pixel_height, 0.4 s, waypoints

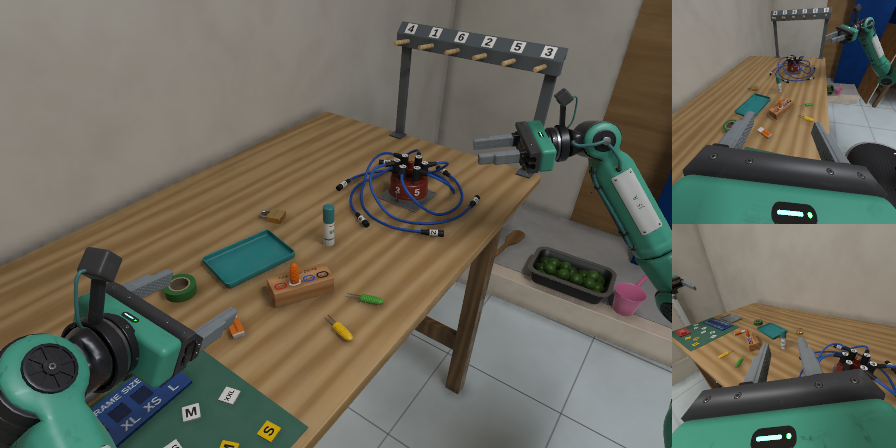R 285 419 856, -99 14 5, 3 -13 99, 40. L -167 400 422, 37 34 87, 86 22 -45, 85. Camera 648, 0 57 82, 100 0 0

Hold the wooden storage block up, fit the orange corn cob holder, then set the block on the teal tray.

R447156235503479485500 L236261204458527529500
